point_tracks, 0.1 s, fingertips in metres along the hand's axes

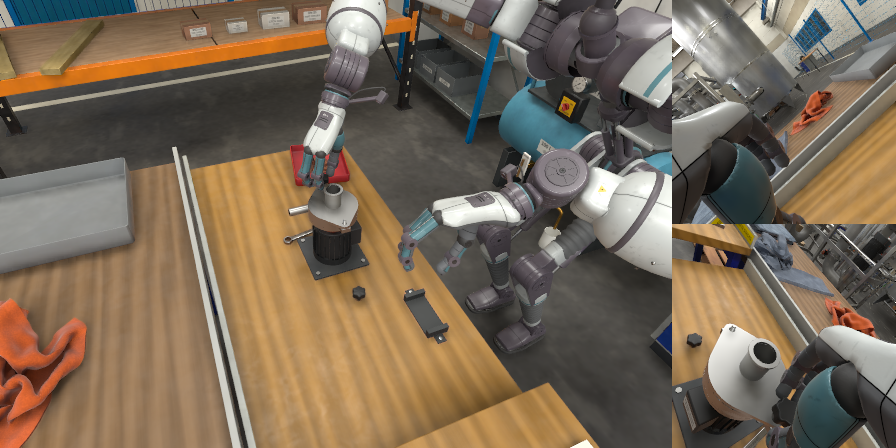R -29 -116 1046, -3 71 71, -55 58 -60, 35, tips 21 30 153, 30 86 154, 5 86 155. L 162 66 771, -41 80 44, 88 23 41, 60, tips 22 -18 153, 30 -98 155, 6 -98 154. Base. Camera 1528, 2 -73 -68
0: (323.6, 133.0, 0.961)
1: (329.3, 169.5, 1.063)
2: (316.6, 181.1, 1.029)
3 thumb: (0.021, 0.030, 0.153)
4 index: (0.030, 0.086, 0.154)
5 middle: (0.005, 0.086, 0.155)
10: (461.2, 205.0, 0.718)
11: (442.5, 263.9, 0.787)
12: (407.1, 255.3, 0.755)
13 thumb: (0.022, -0.018, 0.153)
14 index: (0.030, -0.098, 0.155)
15 middle: (0.006, -0.098, 0.154)
base: (0.000, 0.000, 0.000)

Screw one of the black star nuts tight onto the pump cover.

0: (323.5, 132.4, 0.961)
1: (327.2, 169.8, 1.060)
2: (318.2, 180.5, 1.029)
3 thumb: (0.021, 0.034, 0.153)
4 index: (0.030, 0.082, 0.154)
5 middle: (0.005, 0.081, 0.155)
10: (461.2, 205.0, 0.718)
11: (442.6, 264.0, 0.787)
12: (407.0, 255.3, 0.754)
15 middle: (0.006, -0.098, 0.155)
